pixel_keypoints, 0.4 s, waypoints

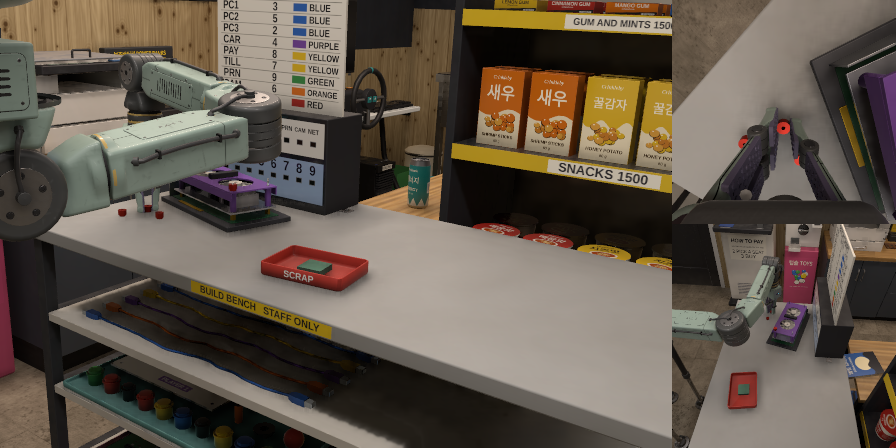R -364 -44 1430, -4 96 28, 97 -3 22, 13. Base. Camera 400, 4 -96 -29

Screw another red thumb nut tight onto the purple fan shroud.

R309321486307416483317413492 B500500500
